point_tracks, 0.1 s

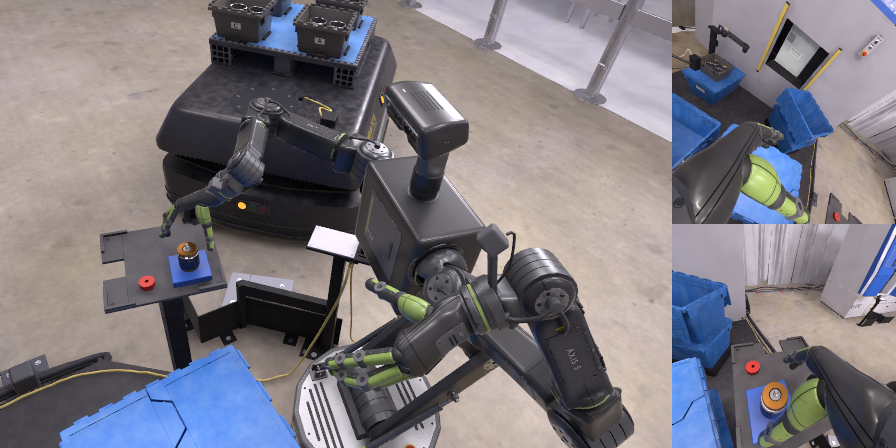R -342 35 1129, -22 93 30, -95 -27 15, 96, tips 15 -11 123, 24 106 124, 6 103 125, -10 40 66, -21 39 59. L 25 125 614, -80 -7 59, 42 -77 49, 96, tips 15 12 123, 21 -106 124, 4 -106 125, -13 -107 122, -28 -104 102. Base. Camera 1840, 10 -74 -67
0: (193.4, 188.6, 1.092)
1: (209.7, 245.1, 1.120)
2: (164.2, 231.2, 1.137)
3: (0.015, -0.011, 0.123)
4: (0.024, 0.106, 0.124)
5: (0.006, 0.103, 0.125)
6: (-0.010, 0.040, 0.066)
7: (-0.021, 0.039, 0.059)
10: (444.3, 343.3, 0.543)
11: (372.4, 284.8, 0.642)
12: (335.1, 365.1, 0.585)
13: (0.015, 0.012, 0.123)
14: (0.021, -0.106, 0.124)
15: (0.004, -0.106, 0.125)
16: (-0.013, -0.107, 0.122)
17: (-0.028, -0.104, 0.102)
base: (0.000, 0.000, 0.000)

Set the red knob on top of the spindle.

0: (193.4, 188.6, 1.092)
1: (209.7, 245.1, 1.120)
2: (164.1, 231.3, 1.137)
3: (0.015, -0.012, 0.124)
5: (0.007, 0.107, 0.126)
10: (444.2, 343.4, 0.543)
11: (372.3, 284.9, 0.642)
12: (335.1, 365.1, 0.585)
